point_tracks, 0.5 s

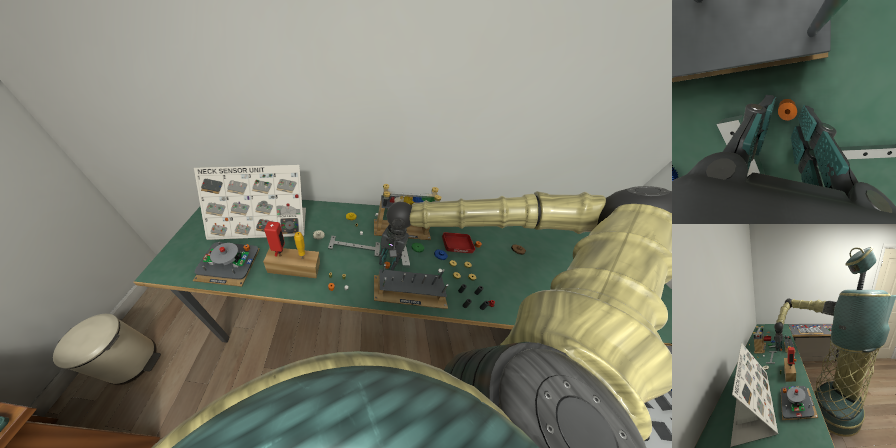R 206 141 867, 1 73 69, -85 -36 39, 34. Base. Head -24 44. Camera 724, 0 -72 -69
0: (393.5, 238.2, 0.785)
1: (394.6, 262.3, 0.857)
2: (381.7, 256.4, 0.878)
base: (0.000, 0.000, 0.000)
head: (-0.426, 0.766)

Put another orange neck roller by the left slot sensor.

0: (393.9, 236.7, 0.780)
1: (390.8, 259.1, 0.859)
2: (386.0, 256.9, 0.866)
